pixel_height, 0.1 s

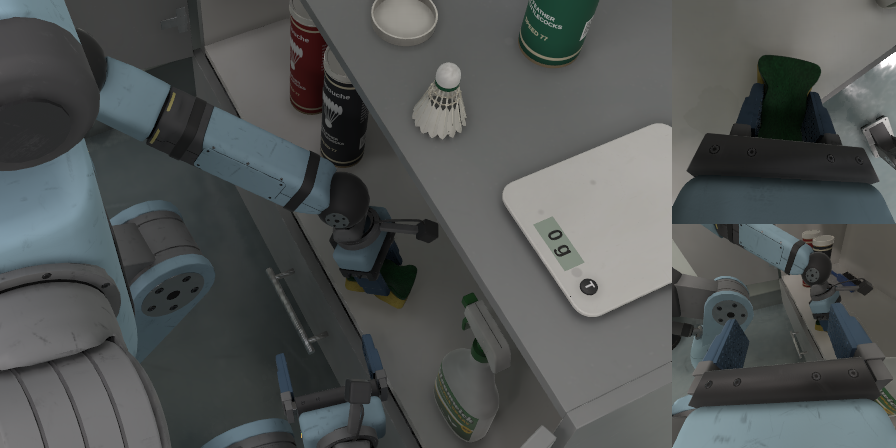R 39 1144 497, -23 7 97, 97 -7 23, 94. L 128 1349 727, 39 91 -15, -36 0 -93, 45. Camera 1421, 4 86 51, 100 -4 0

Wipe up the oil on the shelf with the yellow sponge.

R325359277 L382272070500504500498
